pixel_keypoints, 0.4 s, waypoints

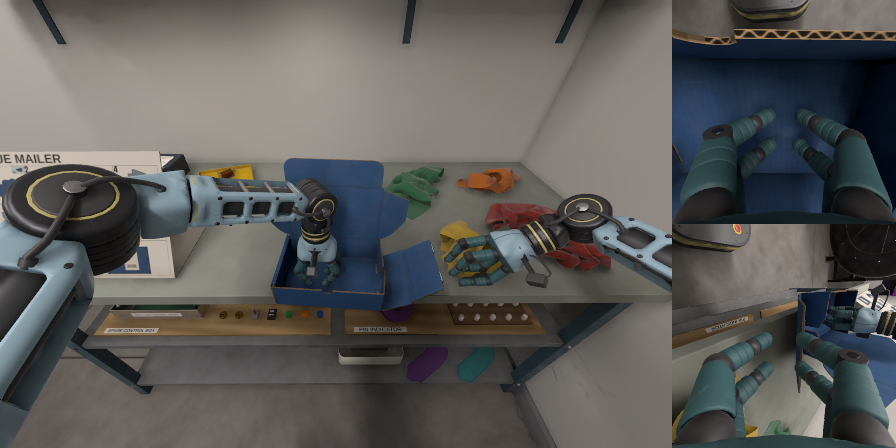R 258 97 535, -74 47 48, -67 -60 -44, 24, tips 19 -20 131, 19 20 131, -19 20 131, -19 -20 131. L -41 124 613, 0 76 65, -100 -5 6, 20, tips 19 19 130, 19 -17 130, -19 -16 130, -19 18 130. Base. Camera 1329, 0 -76 -65

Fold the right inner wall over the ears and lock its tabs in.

R682529500624572497616559502t500501499i500500500m500500500r500500500 L480526510476577508489579509t500497500i500501500m500502500r500497500 B500500500
